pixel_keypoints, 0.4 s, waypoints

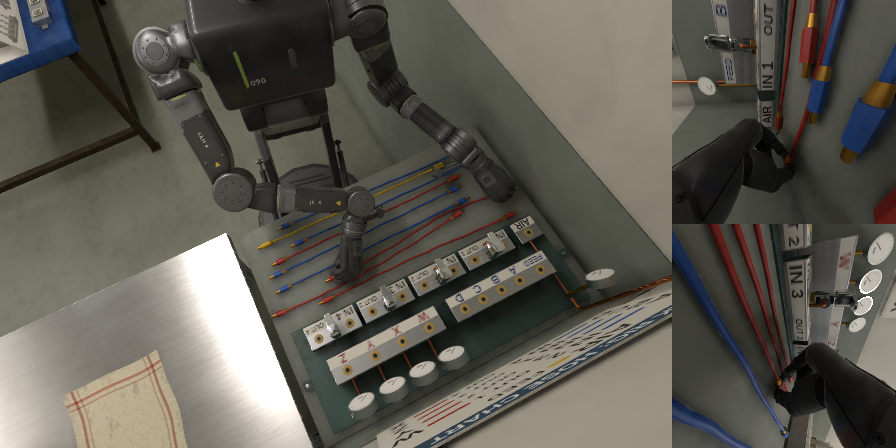R -2 140 1092, -60 57 56, 44 82 -36, 0, tips 15 37 124, 16 59 125, 7 44 66, -10 41 58, -21 40 53. L 481 -94 1151, 74 5 67, -28 -88 38, 1, tips 15 -36 124, 16 -59 126, 7 -44 66, -10 -41 58, -22 -40 53. Base. Camera 1076, -7 -37 -93

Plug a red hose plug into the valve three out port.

R526540496497570498500580498t503523490i505475488m500501497r499502498l500501498 L648441496667446496669452499t502481493i503519493m500499497r500499498l500499498 B500500500
